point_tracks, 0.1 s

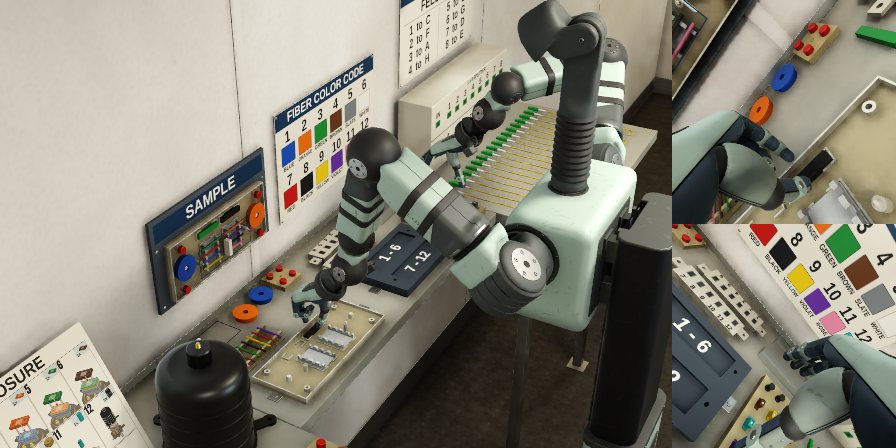R 240 -103 2118, 2 86 51, -85 -25 46, 81, tips 13 -10 103, 18 89 104, 3 90 105, -11 90 102. L -49 197 1913, 2 84 54, 86 27 -44, 10, tips 12 -23 105, 13 -55 105, 6 -36 59, -8 -34 53. Base. Camera 1194, -2 -85 -52
0: (443.1, 129.3, 2.057)
1: (461.3, 182.8, 2.095)
2: (421.1, 172.4, 2.141)
3: (0.013, -0.010, 0.103)
4: (0.018, 0.089, 0.104)
5: (0.003, 0.090, 0.105)
6: (-0.011, 0.090, 0.102)
10: (309.3, 272.0, 1.847)
11: (317.4, 321.9, 1.906)
12: (305.0, 317.3, 1.919)
13: (0.012, -0.023, 0.105)
14: (0.013, -0.055, 0.105)
15: (0.006, -0.036, 0.059)
16: (-0.008, -0.034, 0.053)
base: (0.000, 0.000, 0.000)

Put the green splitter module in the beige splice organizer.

0: (443.3, 129.2, 2.056)
1: (461.5, 182.7, 2.095)
2: (421.3, 172.4, 2.141)
10: (311.6, 260.1, 1.859)
11: (319.0, 310.7, 1.916)
12: (308.0, 304.5, 1.934)
13: (0.012, -0.024, 0.105)
14: (0.012, -0.057, 0.105)
15: (0.006, -0.036, 0.061)
16: (-0.008, -0.034, 0.055)
